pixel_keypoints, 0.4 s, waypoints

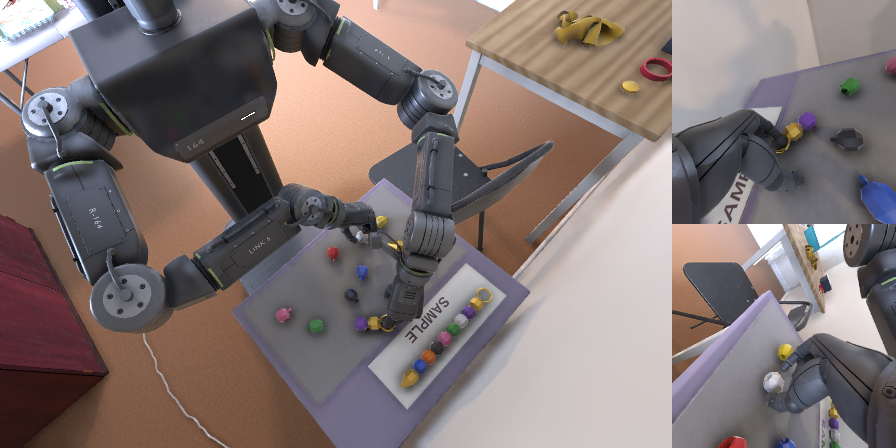R 59 21 756, 28 66 70, 81 -55 19, 20, tips 13 16 104, 12 62 105, 5 37 62, -8 34 55, -18 33 49. L 102 170 683, -15 37 92, 12 -91 39, 26, tips 13 -12 105, 12 -66 106, 5 -37 62, -9 -34 55, -18 -33 50. Base. Camera 711, -9 -45 -89

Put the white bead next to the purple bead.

R512457507520520507530508505t500506500i500492500m500500500r500500500l500500500 L569609500550604502548643498t500500500i500500500m500500500r500499500l500500500 B500500500
